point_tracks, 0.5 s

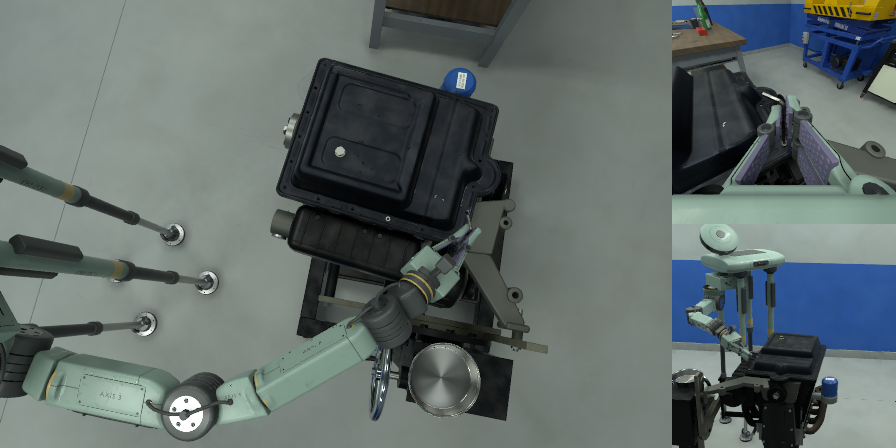R 253 21 871, 68 -59 43, 69 71 -12, 4. Camera 1885, 0 -17 -99
0: (428.9, 273.2, 0.819)
1: (460.9, 229.4, 0.872)
2: (469.9, 238.1, 0.869)

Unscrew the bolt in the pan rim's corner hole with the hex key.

0: (418.9, 260.5, 0.823)
1: (462.0, 228.6, 0.873)
2: (467.6, 237.4, 0.870)
